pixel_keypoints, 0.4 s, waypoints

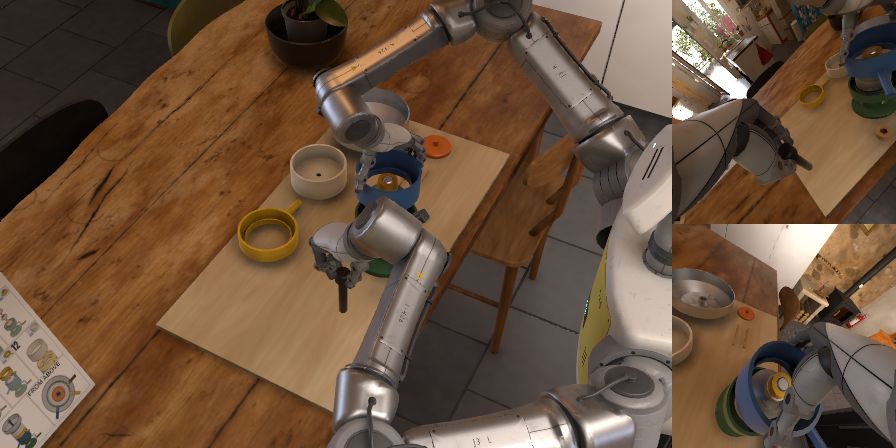R 101 -106 1686, 1 69 73, 79 -45 41, 104, tips 7 -25 126, 26 116 132, 7 120 130, -11 117 130. L 10 85 1427, 2 69 72, 71 50 -49, 20, tips 15 -30 134, 26 -66 136, 7 -66 135, -11 -47 60. Base. Camera 1396, -1 -69 -72

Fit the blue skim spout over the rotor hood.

R550351500524440500571401500t494517505i498481504m500494501r500497501 L504501500510580503499568497t496479494i499511497m499510496r500501500 B500500500
